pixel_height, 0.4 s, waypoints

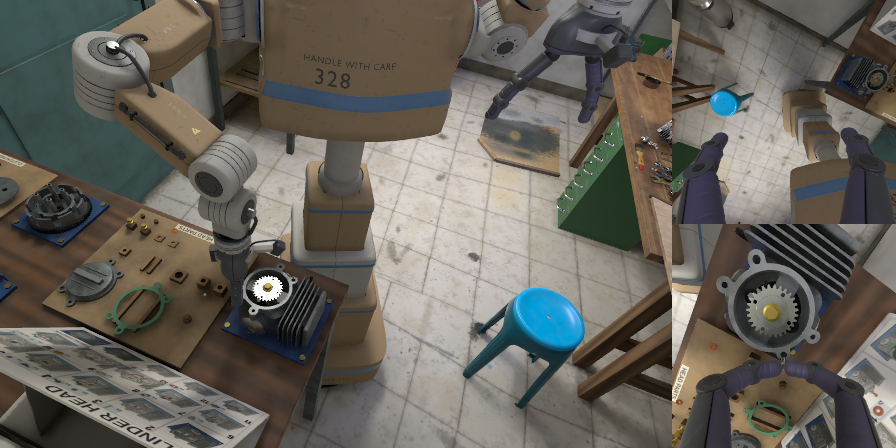R -116 686 429, 0 100 0, 12 0 -99, 2, tips 0 -10 130, 0 8 131. L 341 305 528, 0 100 0, -100 0 -9, 126, tips 0 75 146, 0 -74 147. Base. Camera 790, 8 74 67, 99 -10 0

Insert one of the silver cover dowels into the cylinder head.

R239292093500500501498t500515490i500476481 L540112485500500500500
